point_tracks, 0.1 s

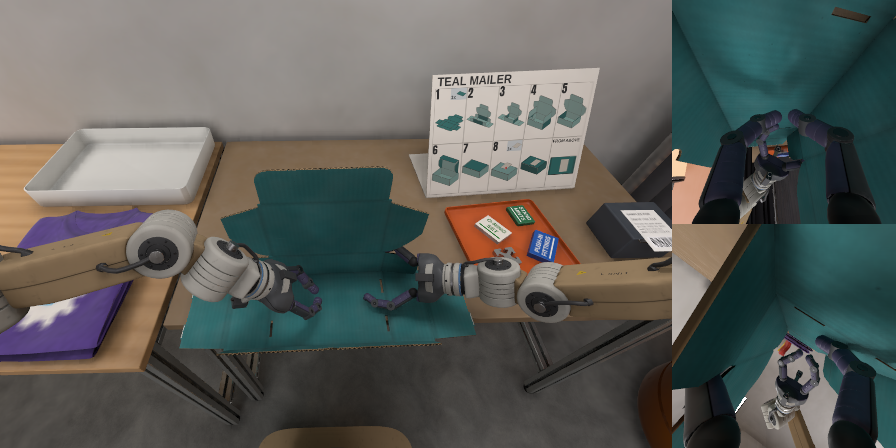R 73 106 648, -88 3 48, -5 99 -16, 79, tips 0 -50 146, 0 46 147. L -41 140 608, 52 34 79, -29 -79 53, 6, tips 0 13 146, 0 -10 145. Base. Head -1 49. Camera 599, 0 -65 -76
0: (429.2, 277.0, 0.590)
1: (371.1, 250.0, 0.656)
2: (369.4, 298.1, 0.640)
3: (0.000, -0.050, 0.146)
4: (0.000, 0.046, 0.147)
10: (272.1, 283.4, 0.514)
11: (312.0, 288.5, 0.615)
12: (315.5, 300.9, 0.601)
13: (0.000, 0.013, 0.146)
14: (0.000, -0.010, 0.145)
base: (0.000, 0.000, 0.000)
head: (-0.022, 0.861)

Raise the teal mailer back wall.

0: (428.6, 279.7, 0.594)
1: (371.6, 249.9, 0.661)
2: (369.7, 302.1, 0.648)
3: (0.000, -0.050, 0.147)
4: (0.000, 0.056, 0.147)
10: (237.7, 275.6, 0.513)
11: (286.5, 283.0, 0.612)
12: (288.5, 306.0, 0.583)
13: (0.000, 0.023, 0.146)
14: (0.000, -0.023, 0.147)
